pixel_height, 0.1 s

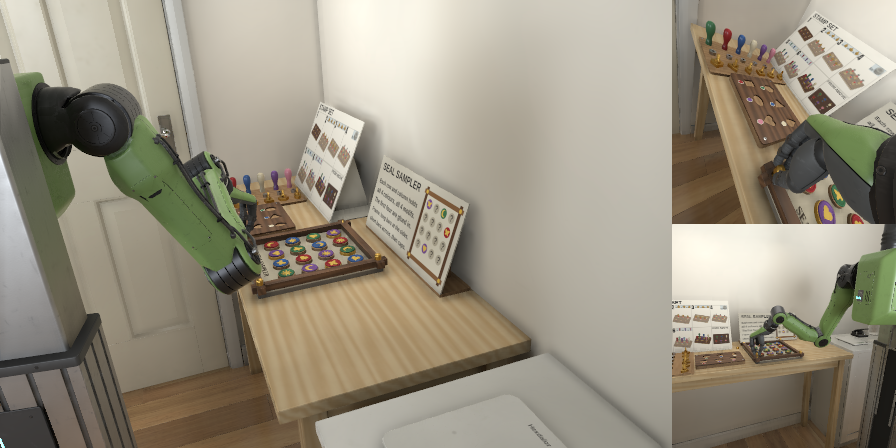R -278 502 1192, 0 100 0, 57 0 82, 7, tips 15 33 125, 24 55 126, 6 55 125, -11 43 56. Base. Camera 561, -3 39 92, 100 7 0

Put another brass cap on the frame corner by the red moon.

R241232054500498500493t499516495i499493497m500489494r500500500 B500500500
